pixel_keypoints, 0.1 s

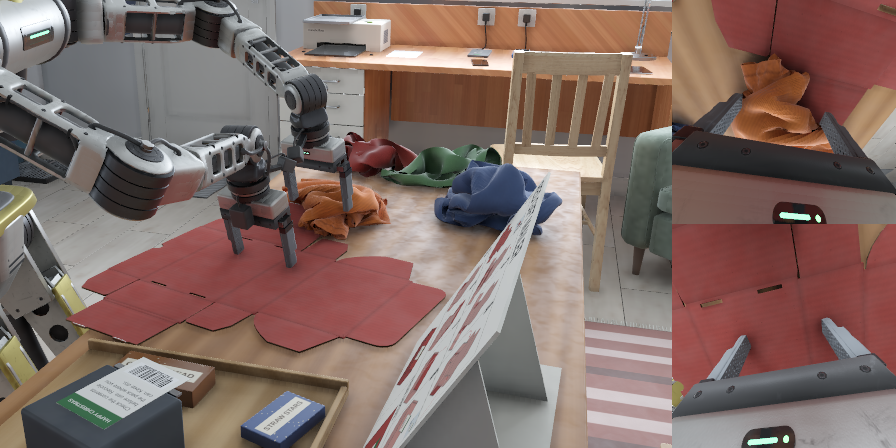R -124 49 1328, 12 83 54, 86 19 -48, 100. L -30 -48 1457, 11 85 51, -85 -18 49, 110. Base. Camera 534, 1 -93 -35

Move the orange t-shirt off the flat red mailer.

R415458501399536500455559500 L477394509459469510516486509
